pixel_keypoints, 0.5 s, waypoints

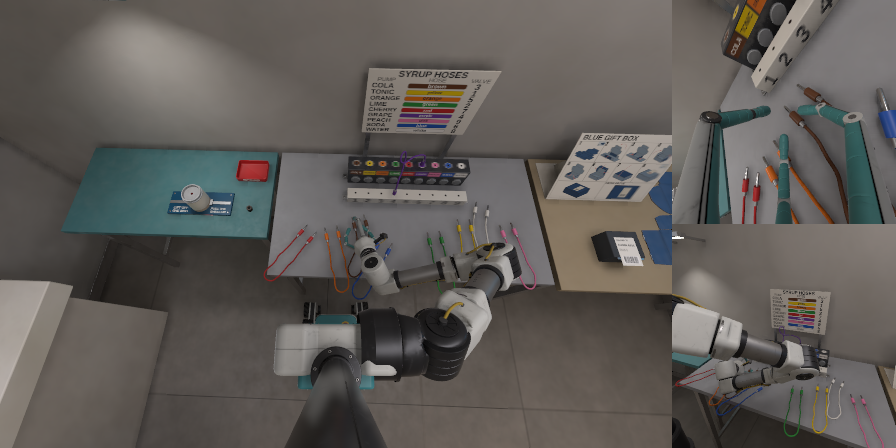R 81 6 1174, -16 -50 85, 12 85 52, 49, tips 0 -30 200, 27 15 200, -27 16 199. Base. Head 0 68. Camera 1144, 0 -37 -93

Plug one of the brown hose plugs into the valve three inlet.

R524524535518495538518509528t500513500i491495500m508496500 B500501500
